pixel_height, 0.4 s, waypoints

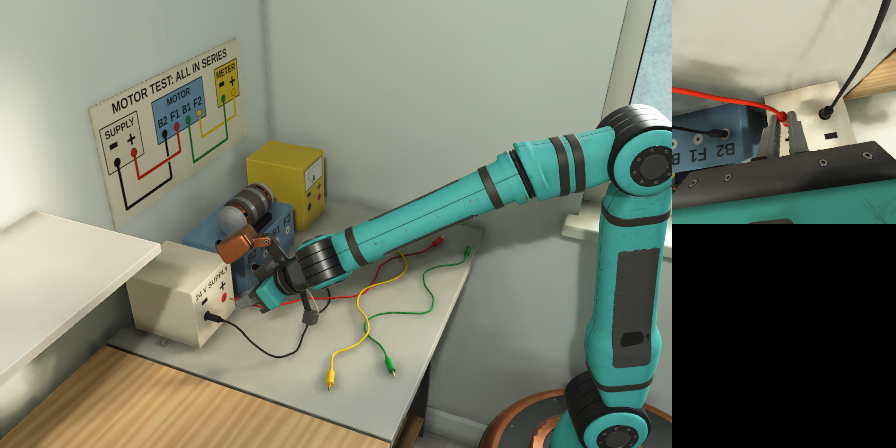R -184 787 994, -71 63 31, -40 0 -92, 12. Camera 854, 0 52 85, 100 0 0

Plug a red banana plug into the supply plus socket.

R237297066500500500488
